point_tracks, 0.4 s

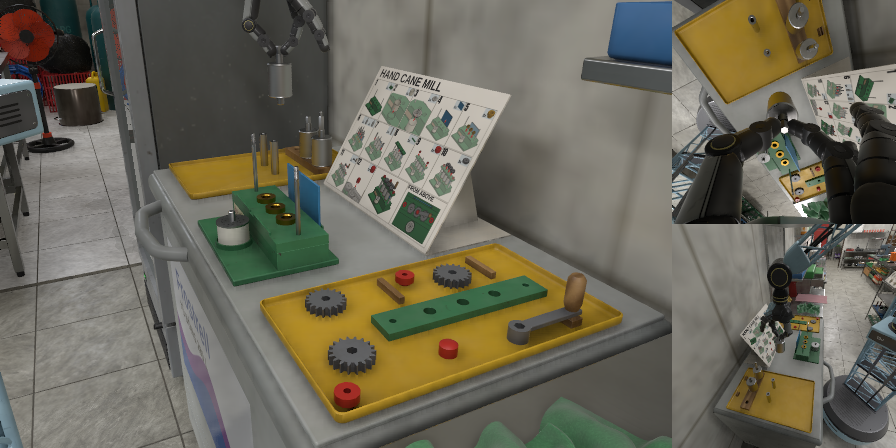R -121 -373 1144, 8 92 39, 100 -7 -5, 5, tips 0 -15 175, 30 95 176, 0 13 177, -30 98 175. Base. Camera 1286, 0 -92 -39
0: (269.6, -18.0, 1.097)
1: (271.2, 45.0, 1.145)
2: (283.1, 44.0, 1.144)
3: (0.000, -0.015, 0.175)
4: (0.030, 0.095, 0.176)
5: (0.000, 0.013, 0.177)
6: (-0.030, 0.098, 0.175)
base: (0.000, 0.000, 0.000)

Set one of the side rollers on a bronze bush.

0: (261.3, -25.2, 0.999)
1: (264.4, 43.9, 1.046)
2: (274.4, 42.7, 1.053)
3: (0.000, 0.009, 0.163)
4: (0.030, 0.094, 0.176)
5: (0.000, -0.022, 0.157)
6: (-0.030, 0.096, 0.176)
